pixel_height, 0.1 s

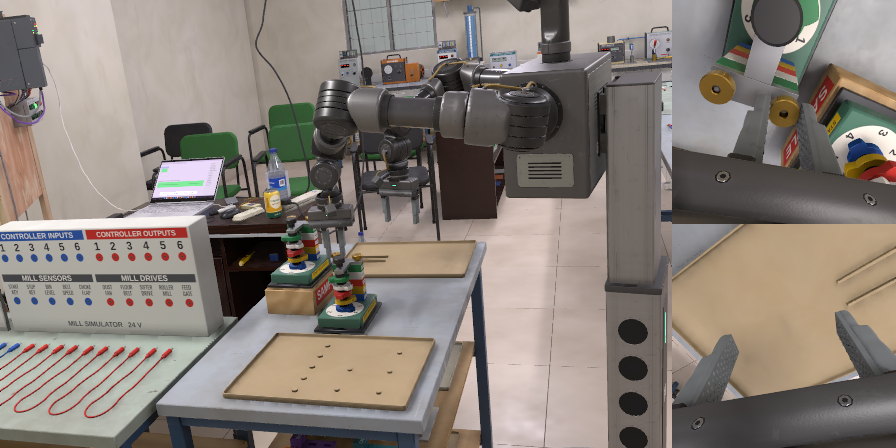R 126 594 2065, 0 100 0, -82 0 58, 86. L -69 578 1767, 0 100 0, -98 0 18, 25. Base. Camera 746, -3 27 96, 99 12 0

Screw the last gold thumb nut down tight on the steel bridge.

R401218151 L335252167500555500485 B500500500
